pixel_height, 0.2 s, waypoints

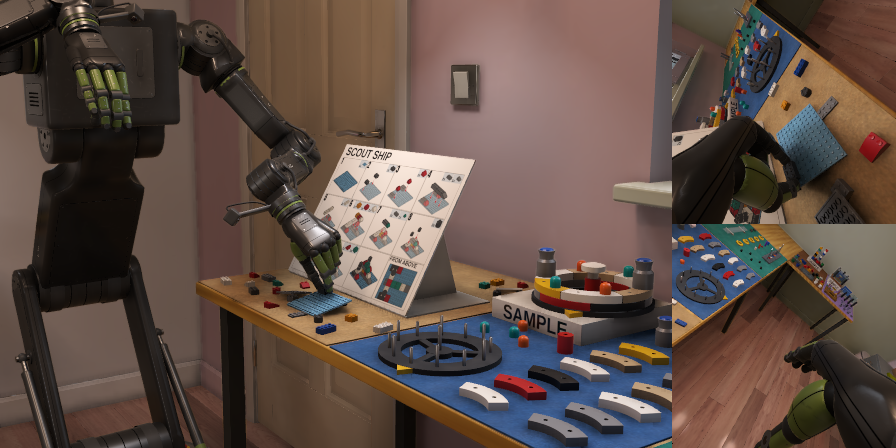R -354 69 1342, 0 100 0, 57 0 -82, 96, tips 15 -12 123, 21 106 124, 4 106 125, -13 107 122, -28 104 102. L -25 382 1530, 30 94 16, -54 3 84, 9, tips 15 -29 124, 15 -63 126, 6 -45 63, -10 -43 56, -22 -42 51. Base. Camera 416, 0 17 98, 100 1 0

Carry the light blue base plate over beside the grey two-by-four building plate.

R108119347500500500500 L320288028494500509491t502482494i503517494m500500500r500500500l500500500 B500500500
